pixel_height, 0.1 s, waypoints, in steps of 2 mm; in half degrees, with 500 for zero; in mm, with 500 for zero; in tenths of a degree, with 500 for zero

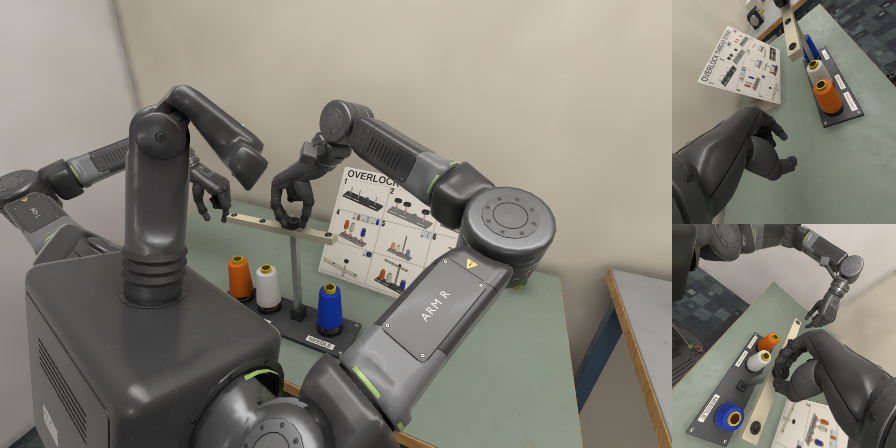R -79 329 626, 1 100 -1, -91 1 42, 20, tips 14 29 124, 25 63 126, 7 65 125, -10 40 60, -21 40 54. L -307 425 824, 0 100 0, -98 0 18, 17, tips 15 -25 124, 15 -70 126, 6 -43 74, -9 -40 66, -21 -39 59. Base. Camera 1333, 1 47 88, 100 -1 0

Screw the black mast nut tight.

R293219502500574500486t503518495i498492498m500491497r500501497l500500499 L214216454499500500499t500501500i500500499m500500500r500500499l499500499 B500500500
